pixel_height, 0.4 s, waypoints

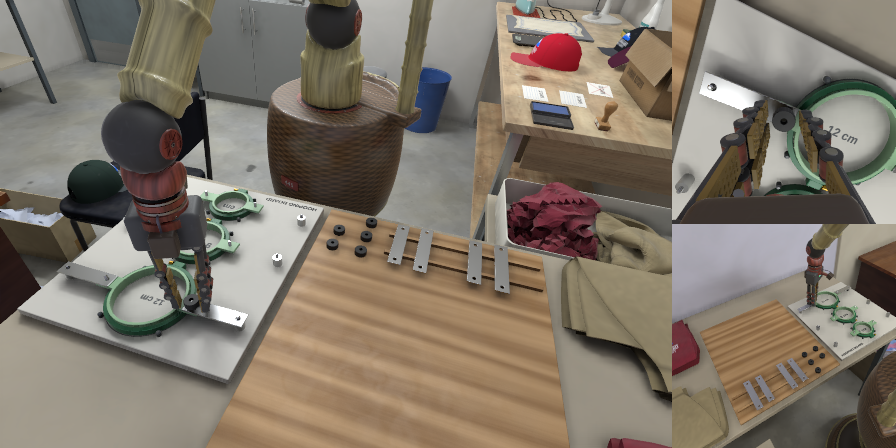R -213 497 406, 0 100 0, -99 0 -16, 33. Base. Camera 559, 3 64 77, 100 -4 0

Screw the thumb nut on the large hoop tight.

R189294062500384500500 B500500500
